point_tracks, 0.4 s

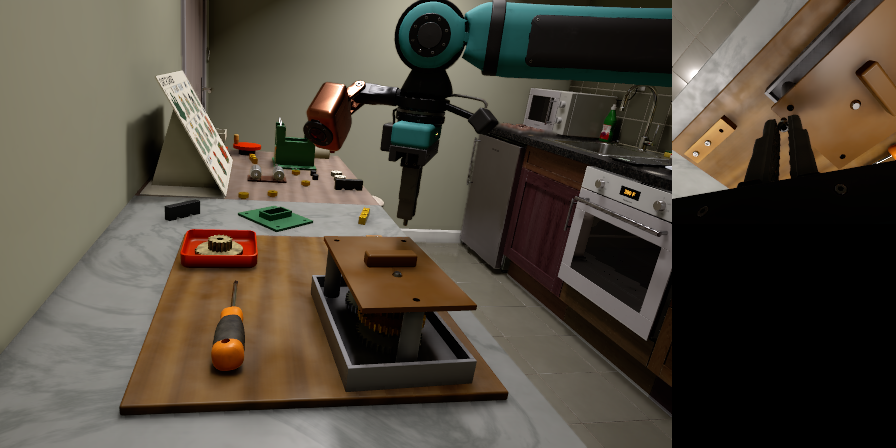R 99 -22 661, -9 94 32, -34 28 -90, 10. Camera 334, 9 -94 -32
0: (418.5, 120.7, 0.622)
1: (408.2, 205.0, 0.675)
2: (403.8, 210.4, 0.647)

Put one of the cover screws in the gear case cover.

0: (418.6, 125.1, 0.617)
1: (407.5, 210.8, 0.664)
2: (404.6, 214.5, 0.646)
